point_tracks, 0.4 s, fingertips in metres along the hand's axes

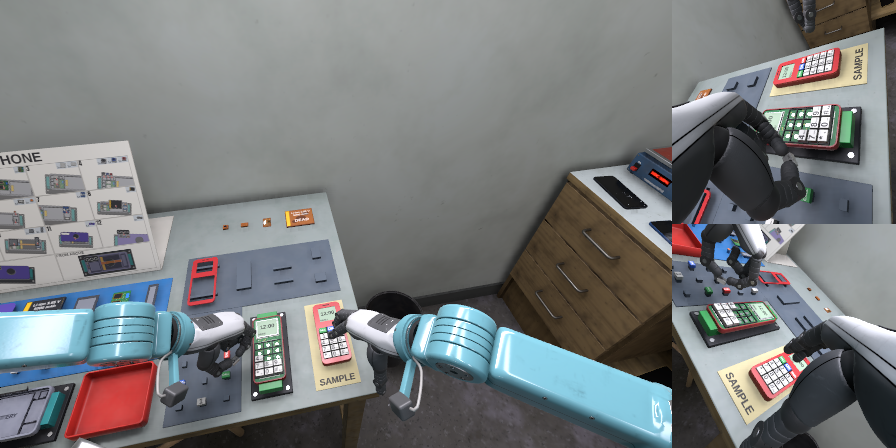R 34 225 548, -17 74 65, -63 -59 51, 96, tips 15 -12 123, 21 106 124, 4 106 125. L -179 241 581, 4 79 62, -60 51 -61, 3, tips 18 -33 107, 18 -58 108, 7 -44 63. Base. Camera 1455, 0 -71 -71
0: (372.9, 317.7, 0.471)
1: (379.7, 386.5, 0.519)
2: (333.7, 331.3, 0.578)
3 thumb: (0.015, -0.012, 0.123)
4 index: (0.021, 0.106, 0.124)
5 middle: (0.004, 0.106, 0.125)
10: (215.9, 317.5, 0.507)
11: (228.7, 363.6, 0.574)
12: (239.0, 353.6, 0.588)
13 thumb: (0.018, -0.033, 0.107)
14 index: (0.018, -0.058, 0.108)
15 middle: (0.007, -0.044, 0.063)
base: (0.000, 0.000, 0.000)

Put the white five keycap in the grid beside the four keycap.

0: (373.0, 317.8, 0.471)
1: (379.8, 386.6, 0.519)
2: (333.8, 331.4, 0.578)
10: (237.8, 310.3, 0.517)
11: (244.5, 357.5, 0.582)
12: (254.9, 351.5, 0.592)
13 thumb: (0.019, -0.038, 0.104)
14 index: (0.019, -0.052, 0.105)
